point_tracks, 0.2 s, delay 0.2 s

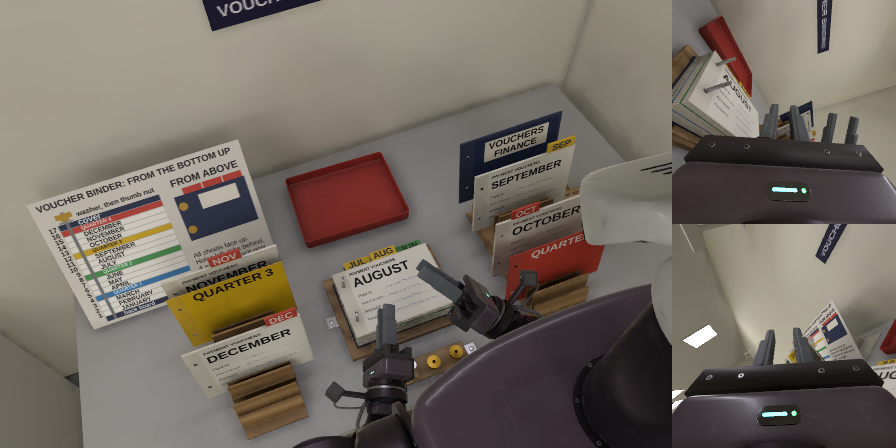R 148 78 885, -83 -56 -7, 8 -24 97, 25. L 88 158 951, 5 -87 50, 28 -46 -84, 15. Base. Camera 1034, -9 -57 -82
0: (484.1, 310.2, 0.893)
1: (426.2, 274.9, 0.863)
2: (423.9, 265.9, 0.907)
10: (385.2, 381.6, 0.892)
11: (388.9, 309.3, 0.936)
12: (381.6, 315.8, 0.966)
base: (0.000, 0.000, 0.000)

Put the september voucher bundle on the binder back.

0: (505.8, 344.0, 0.899)
1: (478.6, 282.1, 0.870)
2: (469.7, 278.6, 0.916)
10: (380.0, 325.4, 0.897)
11: (416.5, 267.0, 0.935)
12: (403.6, 268.8, 0.965)
